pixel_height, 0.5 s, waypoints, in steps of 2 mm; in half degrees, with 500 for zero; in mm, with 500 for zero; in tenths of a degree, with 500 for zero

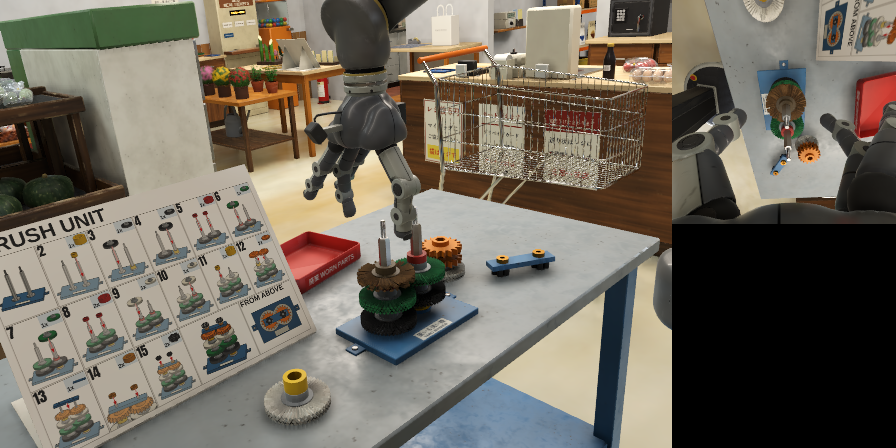R 30 295 816, 0 100 0, -57 0 82, 102, tips 0 -64 176, 30 124 157, 0 62 178, -30 124 157. Base. Camera 1306, -3 35 94, 100 9 0

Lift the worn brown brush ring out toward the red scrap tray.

R383240480500487500501t500500500i500499501m500500500r500500500 B500500500
